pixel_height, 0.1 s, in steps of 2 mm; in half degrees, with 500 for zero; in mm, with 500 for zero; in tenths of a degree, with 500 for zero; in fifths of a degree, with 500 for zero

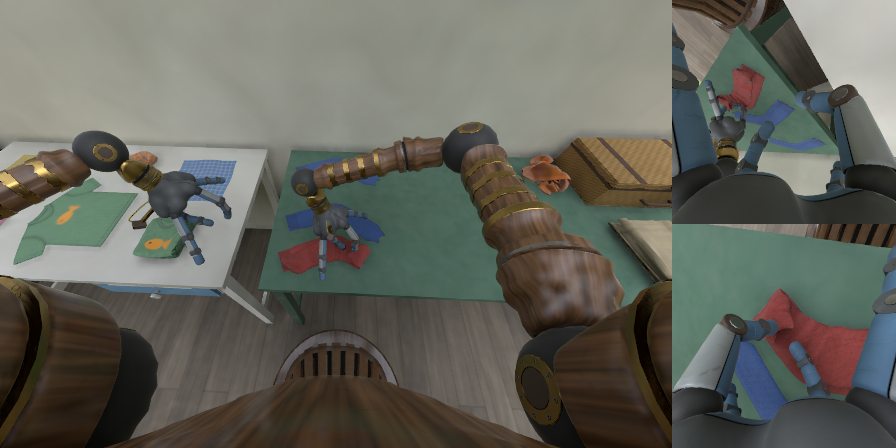R 43 706 374, 47 83 -30, -70 55 45, 31, tips 0 -26 179, 144 0 159, 0 25 179, -143 0 160. L -362 558 392, 43 90 4, -90 43 -8, 51, tips 0 35 179, 146 0 157, 0 -35 179, -146 0 158. Base. Head 0 56. Camera 1547, 0 83 55, 100 0 0

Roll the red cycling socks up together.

R346245421501500501498t500501500i502500498m500499500r497500498 L216217494500500500501t500501500i500500500m500500499r500500500 B500500500
